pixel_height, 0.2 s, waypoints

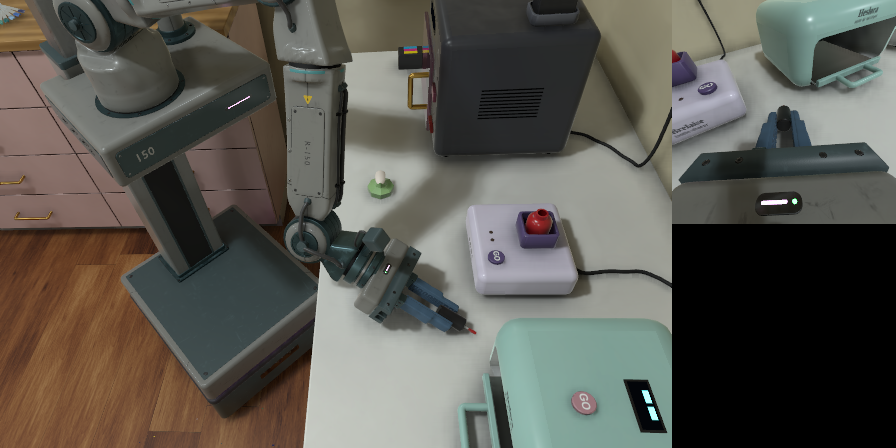R 100 639 372, 82 38 -43, -47 2 -88, 18. Camera 660, -7 75 66, 100 9 0

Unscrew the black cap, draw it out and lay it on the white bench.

R443316016500500500482
